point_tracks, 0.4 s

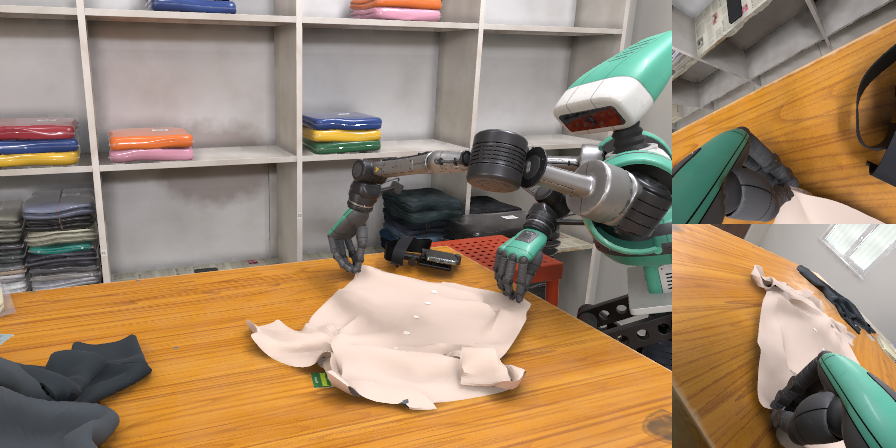R 375 145 1220, -14 98 15, -71 1 -70, 0, tips 15 40 125, 21 51 126, 4 49 126, -13 47 122, -28 49 109. L 49 99 1355, 16 97 -16, 66 -23 -72, 0, tips 13 -46 123, 22 -50 125, 4 -46 125, -12 -47 122, -27 -49 110. Camera 484, 1 -96 -27
0: (528.6, 236.8, 1.202)
1: (519.8, 293.3, 1.227)
2: (515.0, 294.2, 1.213)
3: (0.015, 0.040, 0.125)
4: (0.021, 0.051, 0.126)
5: (0.004, 0.049, 0.126)
6: (-0.013, 0.047, 0.122)
7: (-0.028, 0.049, 0.109)
10: (347.7, 215.2, 1.374)
11: (359.3, 265.6, 1.347)
12: (353.3, 267.1, 1.362)
13: (0.013, -0.046, 0.123)
14: (0.022, -0.050, 0.125)
15: (0.004, -0.046, 0.125)
16: (-0.012, -0.047, 0.122)
17: (-0.027, -0.049, 0.110)

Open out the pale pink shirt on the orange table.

0: (528.3, 237.1, 1.202)
1: (519.8, 293.6, 1.227)
2: (514.9, 294.5, 1.213)
3: (0.021, 0.084, 0.098)
4: (0.018, 0.025, 0.112)
5: (0.005, 0.035, 0.118)
6: (-0.013, 0.047, 0.121)
10: (347.5, 215.3, 1.374)
11: (362.8, 264.7, 1.339)
12: (349.7, 268.1, 1.370)
13: (0.015, -0.023, 0.124)
14: (0.022, -0.070, 0.126)
15: (0.004, -0.071, 0.126)
16: (-0.014, -0.074, 0.124)
17: (-0.029, -0.071, 0.110)
